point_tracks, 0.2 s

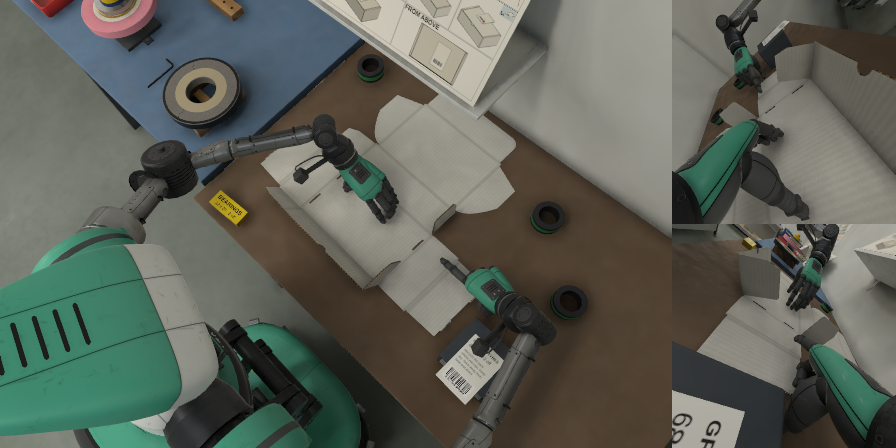R 295 154 1186, 5 26 96, -55 -80 24, 56, tips 17 21 106, 26 141 100, 6 44 74, -10 40 66, -21 39 60. L 69 -48 1274, 13 36 92, -73 -60 34, 96, tips 15 12 123, 21 -106 124, 4 -107 125, -13 -107 122, -28 -104 102. Base. Camera 1183, -11 -37 -92
0: (482.5, 286.0, 1.070)
1: (481.6, 308.7, 1.176)
2: (460.4, 279.7, 1.195)
3: (0.017, 0.021, 0.106)
4: (0.026, 0.141, 0.100)
5: (0.006, 0.044, 0.074)
6: (-0.010, 0.040, 0.066)
7: (-0.021, 0.039, 0.060)
10: (359.8, 179.8, 1.163)
11: (346.2, 188.0, 1.293)
12: (383.3, 217.0, 1.254)
13: (0.015, 0.012, 0.123)
14: (0.021, -0.106, 0.124)
15: (0.004, -0.107, 0.125)
16: (-0.013, -0.107, 0.122)
17: (-0.028, -0.104, 0.102)
base: (0.000, 0.000, 0.000)

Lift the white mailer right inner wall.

0: (482.5, 286.1, 1.077)
1: (481.4, 308.9, 1.183)
2: (460.2, 279.9, 1.202)
3: (0.016, 0.021, 0.107)
5: (0.007, 0.044, 0.074)
7: (-0.021, 0.039, 0.059)
10: (361.8, 182.9, 1.174)
11: (345.9, 189.6, 1.303)
12: (382.9, 219.1, 1.269)
13: (0.016, 0.012, 0.123)
15: (0.002, -0.103, 0.127)
base: (0.000, 0.000, 0.001)
